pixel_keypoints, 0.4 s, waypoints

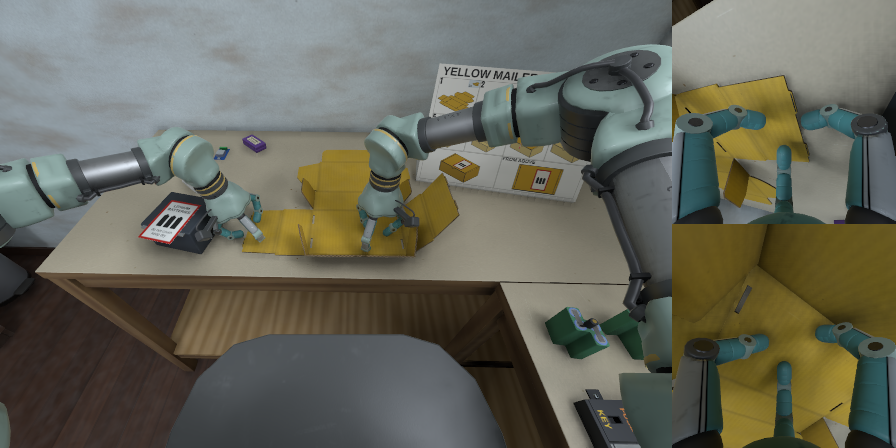R 92 23 659, -2 69 72, -100 4 -7, 48, tips 0 -27 139, 40 24 142, -19 11 138. L -199 18 666, 27 59 76, -93 35 7, 43, tips 0 29 132, 26 -15 132, -26 -15 132. Base. Head 0 48. Camera 517, 0 -67 -74

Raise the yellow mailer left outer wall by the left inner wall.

R544464518556516520521519520t500481504i492494500m480511506 L389461505405517504431502503t500502501i500500500m500500500 B500500500 E499500
